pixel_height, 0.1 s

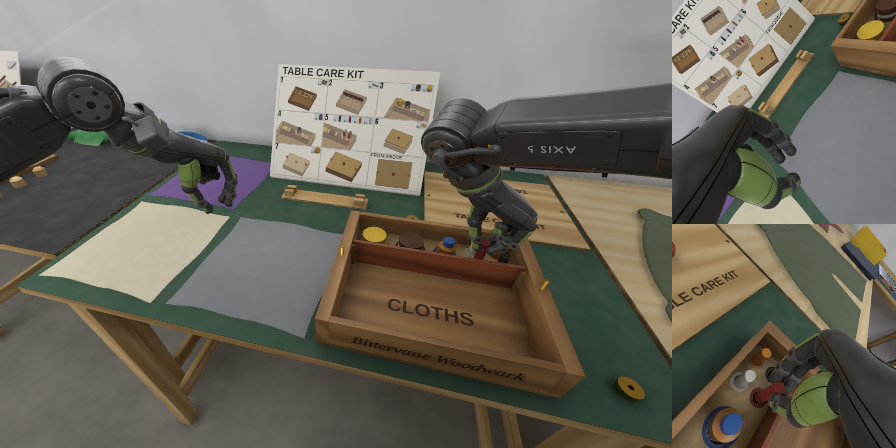R 255 332 359, 1 100 0, 100 -1 -6, 6, tips 15 35 124, 24 58 126, 6 54 125, -10 41 59, -21 40 53. L -209 285 416, 0 100 0, -62 0 -78, 18, tips 14 -31 124, 24 -64 126, 6 -63 125, -10 -40 66, -21 -40 59. Base. Camera 414, 0 63 78, 100 0 0

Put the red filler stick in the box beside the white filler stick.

R485244080500500500494t501507498i499495498m500499499r500500500l501499501 L215201129500500500499t500500500i500500500m500500500r500501500l500500500 B500500500
